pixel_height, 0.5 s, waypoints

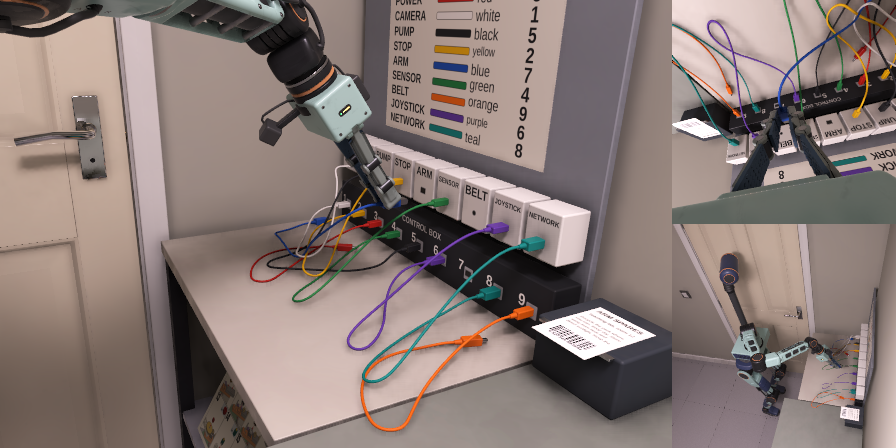R 69 223 784, 51 82 26, -45 0 89, 15. Base. Camera 405, 0 33 94, 100 -1 0

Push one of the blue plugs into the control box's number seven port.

R413235120499501499485 B500500500
